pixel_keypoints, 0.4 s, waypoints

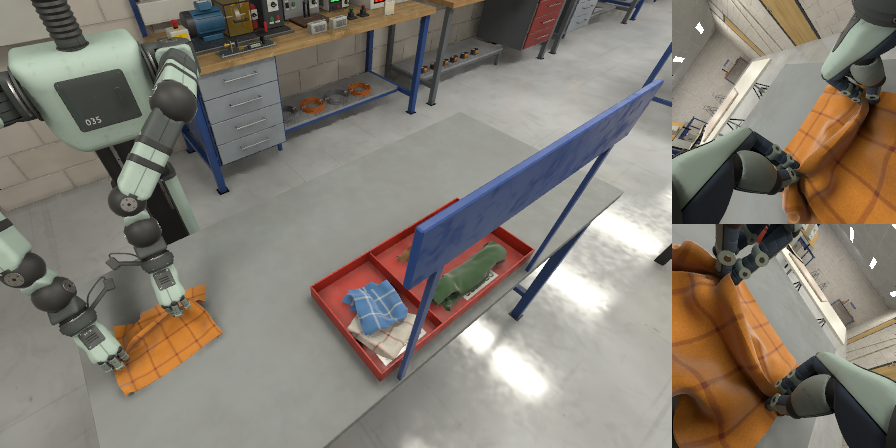R -480 302 767, 1 70 71, 75 47 -47, 0, tips 12 30 106, 18 42 105, 3 44 106, -11 39 102. L -372 201 796, 0 69 72, -53 -61 59, 0, tips 13 -34 105, 20 -43 106, 6 -42 105, -11 -38 103. Base. Camera 770, -1 -69 -72

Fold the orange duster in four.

R257659492284694491286700495t504536483i498481491m501490495r500500499 L321584500340622500342632500t504472485i496517492m498509495r500500500 B500500500
